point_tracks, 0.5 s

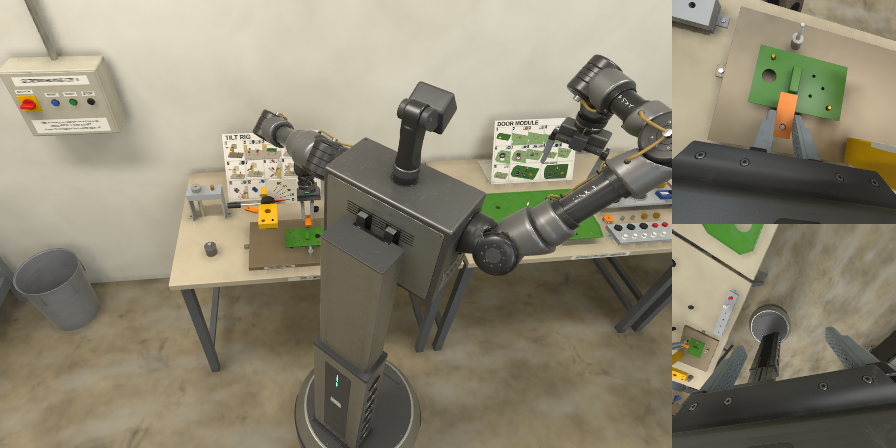R 611 -151 1140, -3 70 71, 78 46 -42, 110. L -117 -29 1793, 3 96 27, -99 6 -10, 23. Base. Camera 1341, 3 -70 -71
0: (586.3, 126.8, 1.055)
1: (542.0, 156.0, 1.168)
2: (591.5, 176.0, 1.113)
10: (305.4, 187.5, 1.761)
11: (301.7, 216.2, 1.791)
12: (312.0, 215.6, 1.796)
base: (0.000, 0.000, 0.000)

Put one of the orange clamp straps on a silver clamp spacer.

0: (586.3, 126.6, 1.055)
1: (542.0, 155.9, 1.168)
2: (591.5, 175.9, 1.113)
10: (305.4, 188.4, 1.764)
11: (302.9, 217.0, 1.794)
12: (311.1, 216.5, 1.798)
